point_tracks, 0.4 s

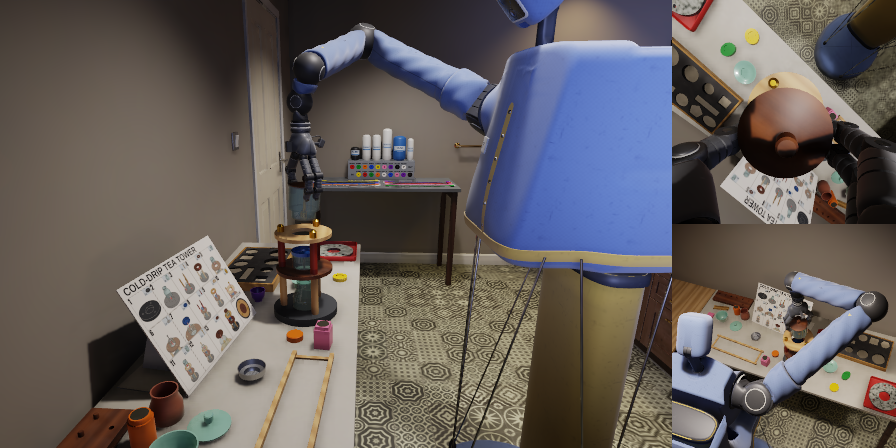R -104 -103 1282, 1 96 28, 56 23 -80, 88, tips 0 -58 177, 15 55 178, -15 51 178. Base. Camera 661, -1 -96 -27
0: (300.2, 150.5, 1.248)
1: (292.9, 186.8, 1.325)
2: (310.3, 192.7, 1.239)
3: (0.000, -0.058, 0.177)
4: (0.015, 0.055, 0.178)
5: (-0.015, 0.051, 0.178)
base: (0.000, 0.000, 0.000)

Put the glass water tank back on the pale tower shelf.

0: (300.6, 162.9, 1.258)
1: (294.3, 198.8, 1.328)
2: (309.1, 204.4, 1.253)
3: (0.000, -0.035, 0.175)
4: (0.015, 0.033, 0.176)
5: (-0.015, 0.037, 0.177)
base: (0.000, 0.000, 0.001)
